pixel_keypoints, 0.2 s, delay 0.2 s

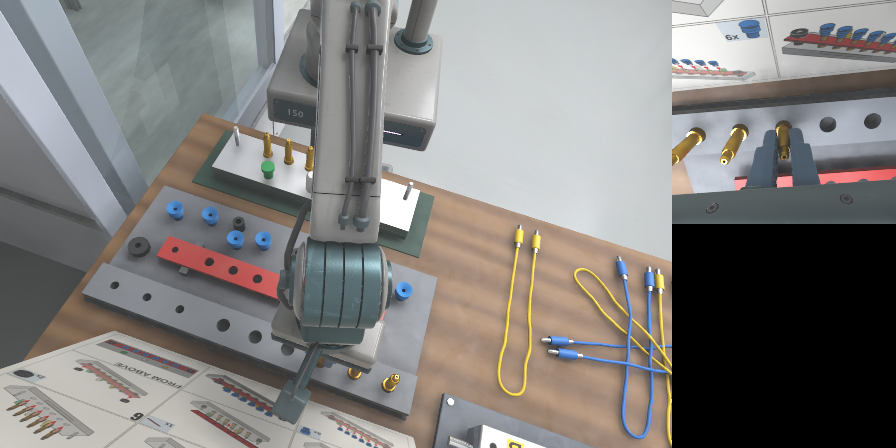R -18 164 530, -9 52 85, -95 -31 9, 11. Camera 588, 9 -52 -85

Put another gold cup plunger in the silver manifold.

R495618461495676470479667468
